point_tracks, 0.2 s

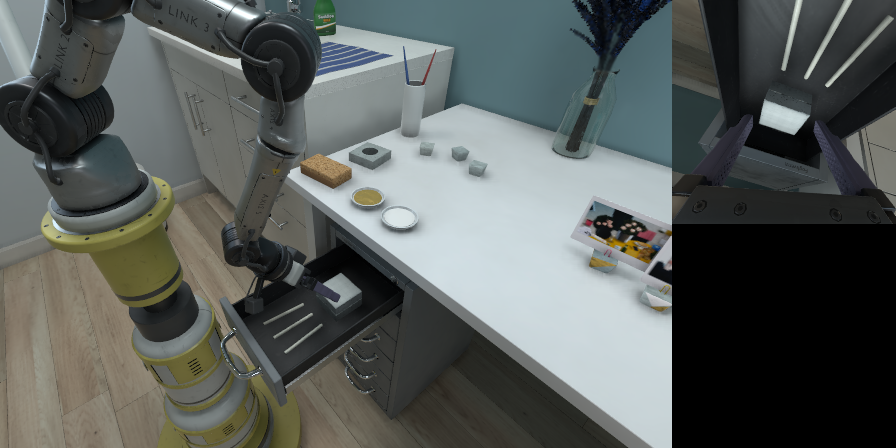R -37 136 731, 48 44 76, -74 -26 62, 80. Camera 653, -3 -78 -62
0: (283.9, 268.1, 0.640)
1: (335.1, 296.6, 0.700)
2: (301.5, 278.9, 0.762)

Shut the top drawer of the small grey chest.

0: (270.0, 267.7, 0.621)
1: (317.3, 296.5, 0.690)
2: (288.1, 293.0, 0.726)
